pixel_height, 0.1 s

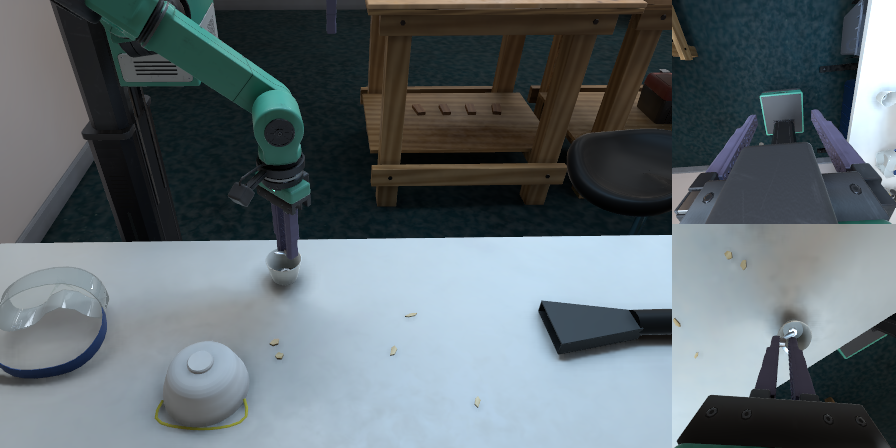R -79 561 632, 0 100 -1, -72 1 69, 12. L -9 325 1052, 0 100 0, 2 0 -100, 80. Camera 644, 0 63 78, 100 0 0

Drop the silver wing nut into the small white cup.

R282247070501500500488 L330019318500500500500
